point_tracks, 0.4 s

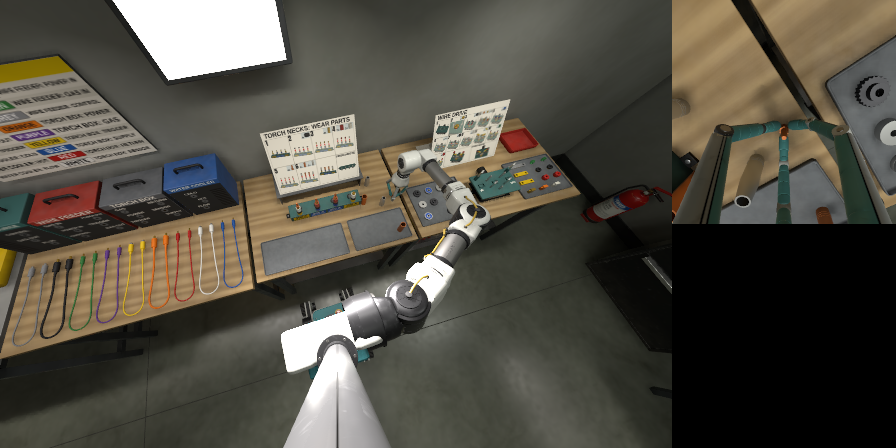R 310 -151 1222, 0 40 92, 67 68 -30, 13, tips 0 -12 199, 12 7 199, -11 6 199. Base. Camera 1074, -1 -40 -92
0: (397.5, 182.9, 1.112)
1: (389.6, 193.3, 1.227)
2: (394.1, 197.2, 1.217)
3: (0.000, -0.012, 0.199)
4: (0.012, 0.007, 0.199)
5: (-0.011, 0.006, 0.199)
base: (0.000, 0.000, 0.000)

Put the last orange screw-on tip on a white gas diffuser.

0: (398.0, 181.1, 1.096)
1: (390.9, 192.7, 1.209)
2: (393.7, 195.0, 1.203)
3: (0.000, -0.008, 0.199)
4: (0.008, 0.005, 0.198)
5: (-0.007, 0.004, 0.198)
